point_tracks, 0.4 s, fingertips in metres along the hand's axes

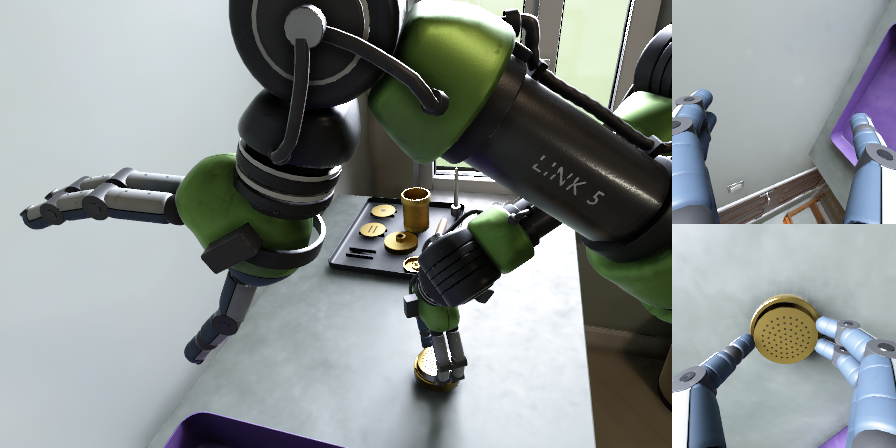R 158 210 713, 12 86 50, 22 47 -86, 57, tips 0 -37 146, 12 38 147, -12 37 147. L -148 43 331, -82 40 41, 55 75 36, 126, tips 0 75 145, 12 -74 147, -12 -74 147. Base. Camera 598, -12 -85 -51
0: (434.2, 297.3, 0.653)
1: (425.5, 339.4, 0.746)
2: (445.5, 374.7, 0.680)
3 thumb: (0.000, -0.037, 0.146)
4 index: (0.012, 0.038, 0.147)
5 middle: (-0.012, 0.037, 0.147)
10: (254.7, 214.3, 0.282)
11: (198.7, 346.1, 0.358)
12: (55.8, 204.7, 0.305)
13 thumb: (0.000, 0.075, 0.145)
14 index: (0.012, -0.074, 0.147)
15 middle: (-0.012, -0.074, 0.147)
base: (0.000, 0.000, 0.000)

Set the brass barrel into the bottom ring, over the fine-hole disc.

0: (433.0, 283.9, 0.651)
1: (421.8, 323.2, 0.754)
2: (447.7, 367.5, 0.668)
3 thumb: (0.000, -0.049, 0.146)
4 index: (0.012, 0.049, 0.147)
5 middle: (-0.012, 0.048, 0.147)
10: (254.8, 214.2, 0.281)
11: (198.7, 346.2, 0.357)
12: (55.7, 204.5, 0.305)
